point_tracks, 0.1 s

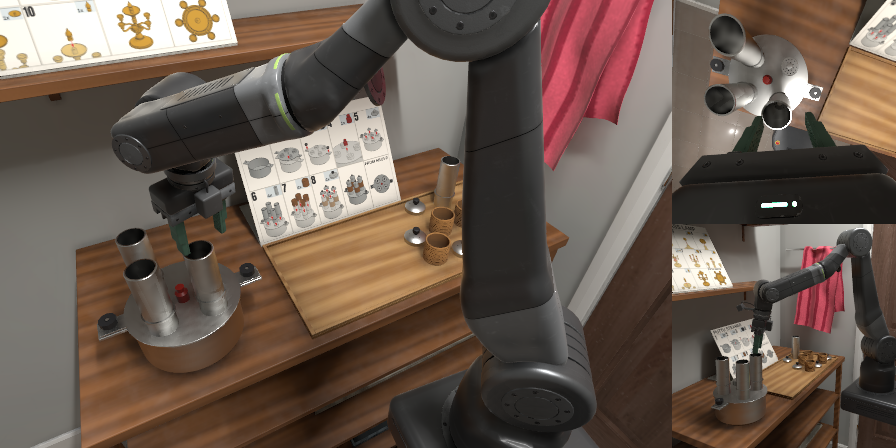R -216 18 668, -11 71 70, 65 -48 59, 60. Base. Camera 703, -1 -78 -63
0: (190.9, 175.9, 0.584)
1: (179.6, 247.1, 0.645)
2: (221.0, 222.4, 0.692)
base: (0.000, 0.000, 0.000)

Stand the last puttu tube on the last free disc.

0: (212.6, 156.2, 0.592)
1: (198.4, 228.7, 0.652)
2: (240.4, 204.6, 0.700)
